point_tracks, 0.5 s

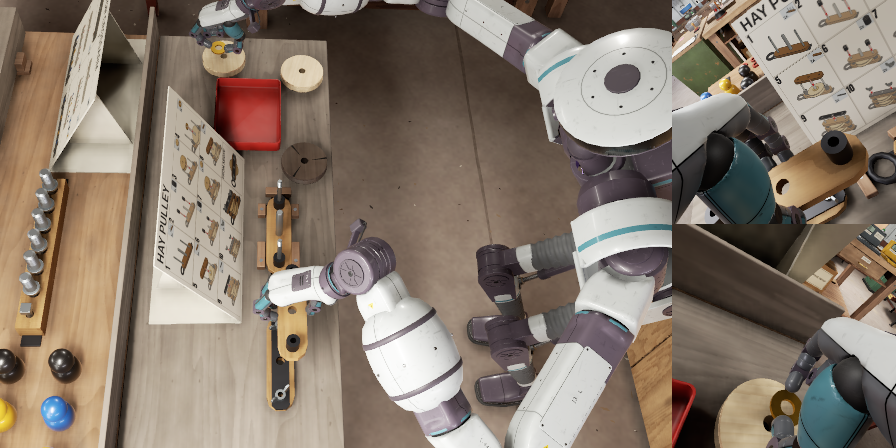R -301 -449 1951, -10 50 86, -97 -25 3, 17, tips 24 31 134, 26 83 135, 9 55 78. L -86 163 1473, -8 51 86, 100 0 9, 49, tips 22 -22 153, 34 -92 155, 8 -92 154. Base. Camera 1507, 8 -51 -86
0: (215.9, 12.6, 1.848)
1: (224.4, 49.1, 1.950)
2: (210.3, 45.6, 1.952)
3: (0.024, 0.031, 0.134)
4: (0.026, 0.083, 0.135)
5: (0.009, 0.055, 0.078)
10: (292.7, 280.0, 1.370)
11: (308.6, 307.5, 1.477)
12: (272.6, 307.7, 1.470)
13: (0.022, -0.022, 0.153)
14: (0.034, -0.092, 0.155)
15: (0.008, -0.092, 0.154)
base: (0.000, 0.000, 0.000)

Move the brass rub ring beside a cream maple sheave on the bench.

0: (218.1, 16.0, 1.854)
1: (223.1, 51.3, 1.957)
2: (214.9, 49.2, 1.957)
3: (0.024, 0.034, 0.132)
4: (0.027, 0.077, 0.133)
10: (293.1, 279.7, 1.369)
11: (305.0, 307.2, 1.475)
12: (276.8, 307.4, 1.470)
13: (0.024, -0.062, 0.141)
14: (0.033, -0.072, 0.151)
15: (0.008, -0.072, 0.148)
